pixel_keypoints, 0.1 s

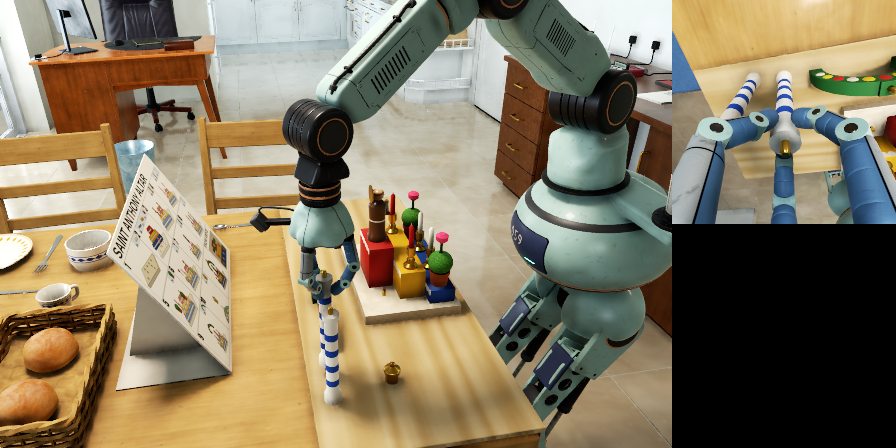R -19 97 835, 2 89 46, 50 -41 76, 15, tips 0 -14 146, 14 8 146, -14 8 146. Base. Camera 663, -2 -88 -47

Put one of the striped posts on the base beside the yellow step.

R481451496482561503488552490t500508497i490494495m510494495
